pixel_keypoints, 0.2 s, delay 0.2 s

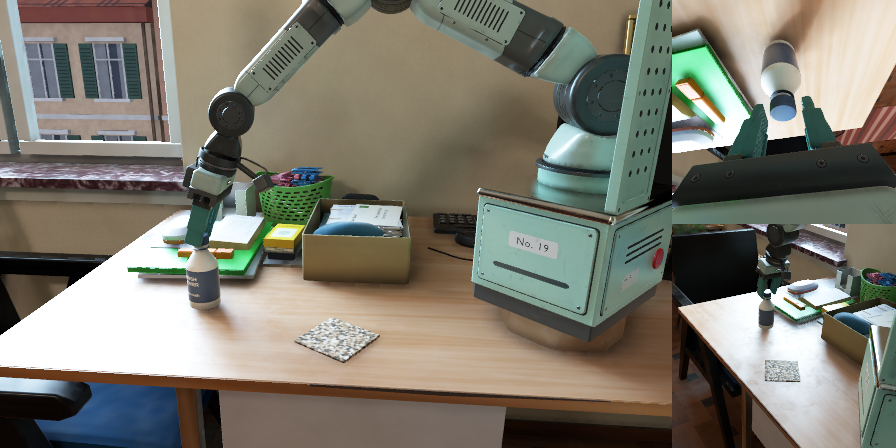R -241 17 890, -33 89 31, -8 30 -95, 43. Camera 420, 0 -95 -30

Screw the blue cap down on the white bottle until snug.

R369416503367506500360522501
